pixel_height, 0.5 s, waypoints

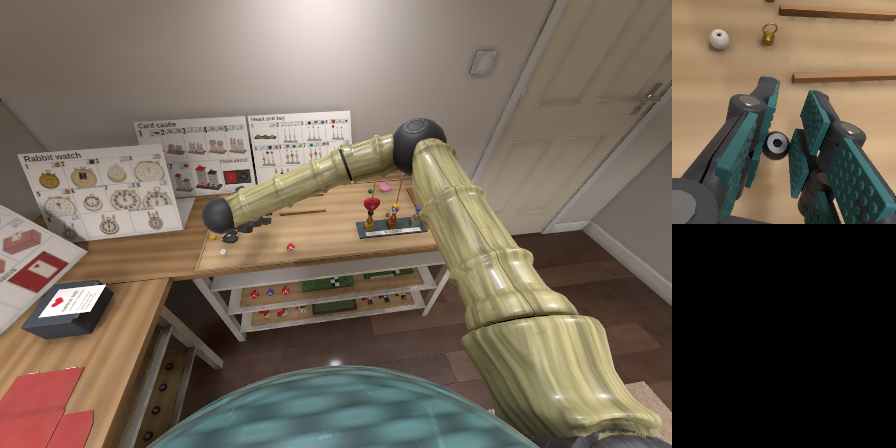R -244 563 603, 15 67 72, 98 1 -22, 19. Base. Head -7 45. Camera 652, 0 71 71, 100 0 0

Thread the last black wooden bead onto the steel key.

R293198169500503500494 B500500500
